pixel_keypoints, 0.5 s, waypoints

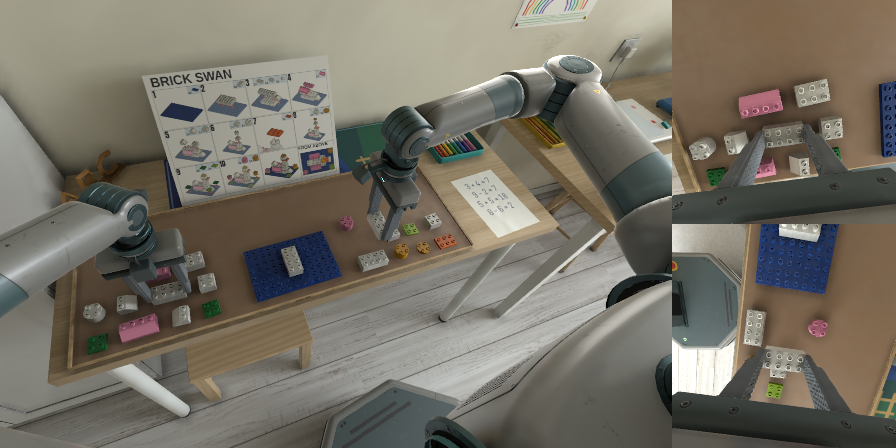R 101 -3 813, -8 59 80, -37 -76 53, 62. L -342 135 717, -8 60 80, 94 -22 26, 62. Camera 713, 8 -60 -80

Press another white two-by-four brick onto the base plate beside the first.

R553444499549515503536480496 L337522462373574455336571480
